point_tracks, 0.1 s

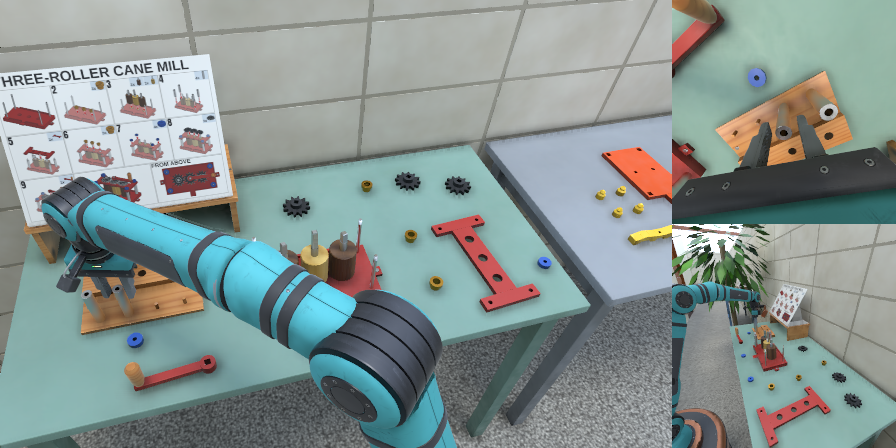R -424 131 944, -4 69 72, -100 -2 -3, 36. Camera 869, 4 -69 -72
0: (98.1, 249.9, 0.857)
1: (132.2, 290.2, 0.944)
2: (103.0, 289.7, 0.943)

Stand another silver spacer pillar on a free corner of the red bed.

0: (98.8, 249.5, 0.858)
1: (123.4, 290.1, 0.945)
2: (112.9, 289.9, 0.944)
